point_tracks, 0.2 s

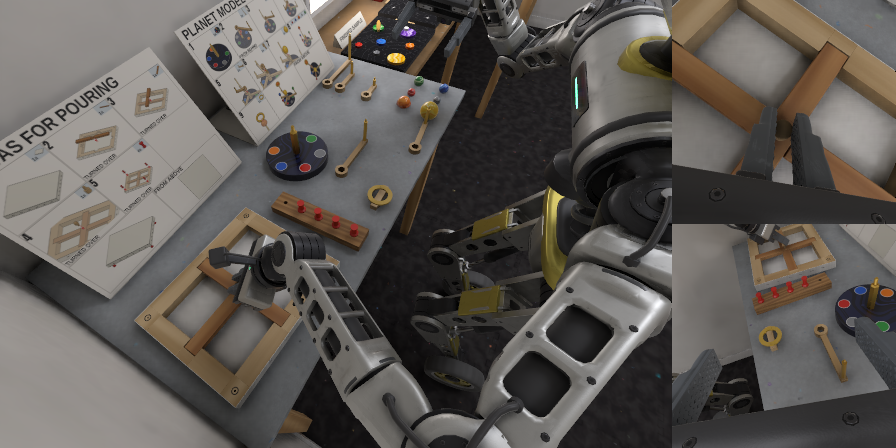R 175 -374 644, -54 84 2, -78 -51 36, 110. L -183 112 590, -63 33 70, 15 -83 53, 14. Base. Camera 604, -2 -54 -84
0: (453.6, -11.8, 0.642)
1: (450.6, 48.6, 0.620)
2: (394.1, 29.5, 0.667)
10: (267.4, 268.1, 0.506)
11: (239.2, 274.8, 0.599)
12: (233.3, 291.8, 0.581)
base: (0.000, 0.000, 0.000)

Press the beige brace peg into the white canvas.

10: (268.6, 270.5, 0.513)
11: (239.4, 280.1, 0.603)
12: (236.0, 290.0, 0.592)
